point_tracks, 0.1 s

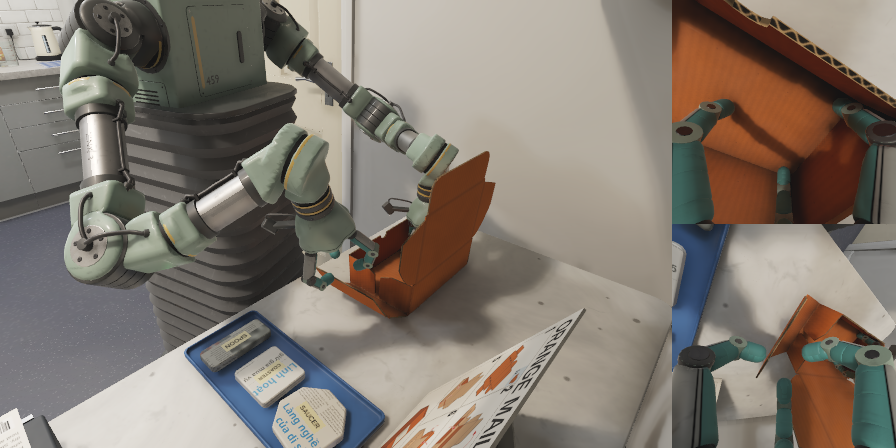R 10 76 694, 26 68 69, 63 -66 40, 44, tips 0 -30 132, 26 15 133, -26 15 133. L 203 74 927, 2 87 49, -27 -46 84, 119, tips 0 68 147, 58 -35 146, -57 -33 147. Base. Camera 538, -1 -87 -49
0: (320.7, 219.5, 0.611)
1: (328.9, 280.6, 0.681)
2: (352.3, 254.4, 0.707)
3: (0.000, -0.030, 0.132)
4: (0.026, 0.015, 0.133)
5: (-0.026, 0.015, 0.133)
10: (428.7, 208.7, 0.869)
11: (410.9, 240.3, 0.986)
12: (438.5, 272.7, 0.868)
13: (0.000, 0.068, 0.147)
14: (0.058, -0.035, 0.146)
15: (-0.057, -0.033, 0.147)
base: (0.000, 0.000, 0.000)

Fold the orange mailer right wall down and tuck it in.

0: (309.9, 226.9, 0.598)
1: (320.0, 288.2, 0.668)
2: (344.1, 261.2, 0.693)
3: (0.000, -0.029, 0.133)
10: (427.4, 212.3, 0.874)
11: (409.6, 243.2, 0.991)
12: (436.7, 275.7, 0.875)
13: (0.000, 0.067, 0.147)
14: (0.059, -0.035, 0.146)
15: (-0.057, -0.033, 0.146)
